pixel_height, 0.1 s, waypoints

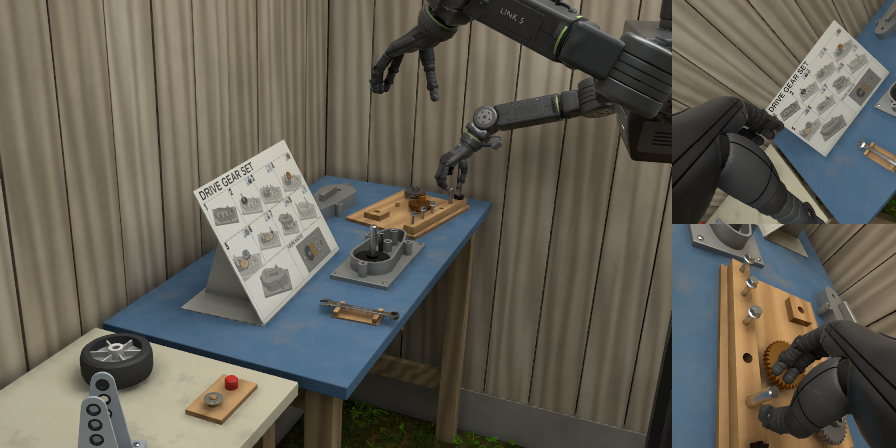R 335 698 2074, 0 100 1, -95 0 -30, 28, tips 13 19 104, 20 59 105, 5 60 105, -8 34 55, -18 33 50. L 128 278 1316, 0 100 0, 79 0 -61, 81, tips 13 10 103, 18 -89 104, 3 -90 105, -11 -90 102, -24 -88 86. Base. Camera 782, 1 37 93, 100 -2 0

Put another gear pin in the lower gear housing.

R450190070499500500492t500503500i500495500m500495500l500500500 L408090504500500500500
